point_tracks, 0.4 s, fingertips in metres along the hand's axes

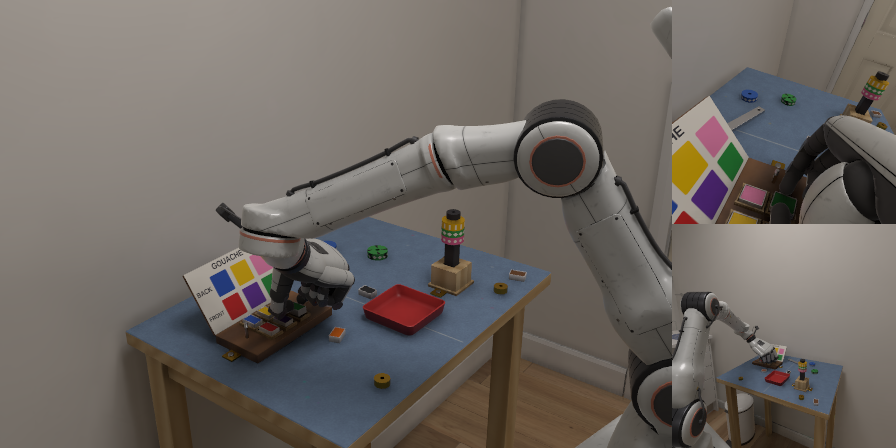R -69 147 1374, -21 76 62, 69 -33 64, 4, tips 25 46 155, 26 81 157, 9 63 94, -14 59 84, -31 58 76. Camera 739, -3 -91 -42
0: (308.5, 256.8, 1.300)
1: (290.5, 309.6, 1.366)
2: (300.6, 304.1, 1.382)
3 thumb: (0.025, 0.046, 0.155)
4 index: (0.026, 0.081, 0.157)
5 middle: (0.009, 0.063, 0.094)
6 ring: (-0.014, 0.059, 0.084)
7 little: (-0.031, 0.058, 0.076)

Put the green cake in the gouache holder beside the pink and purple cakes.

0: (308.9, 260.0, 1.302)
1: (291.8, 312.1, 1.370)
2: (300.1, 307.5, 1.383)
3 thumb: (0.025, 0.050, 0.154)
4 index: (0.026, 0.078, 0.156)
5 middle: (0.009, 0.063, 0.095)
6 ring: (-0.015, 0.059, 0.084)
7 little: (-0.030, 0.057, 0.076)
